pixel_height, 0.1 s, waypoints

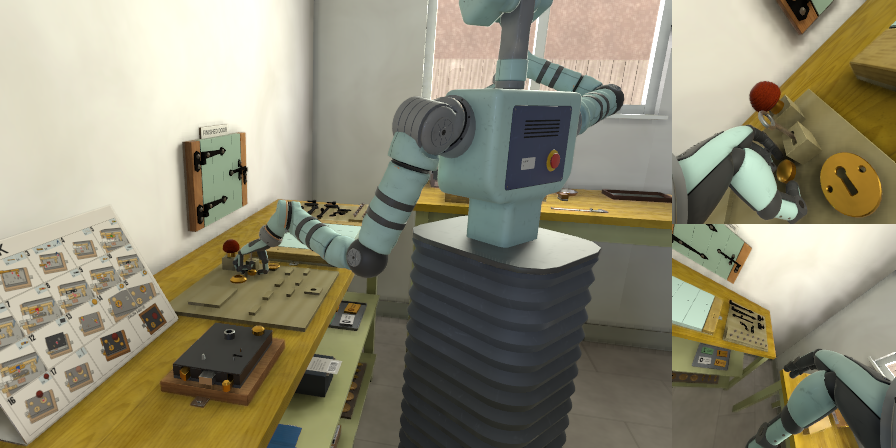R 496 63 1627, 0 100 -1, -60 1 80, 81, tips 13 -10 103, 18 89 104, 3 90 105. L -220 479 1197, -3 100 0, 100 3 -3, 20, tips 13 -17 91, 14 -62 92, 5 -37 62. Base. Camera 478, 1 27 96, 100 -2 0

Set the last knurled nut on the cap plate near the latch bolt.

R481116415500500500500 L250274000500500500498t501497500i501503500m500500499 B500500500
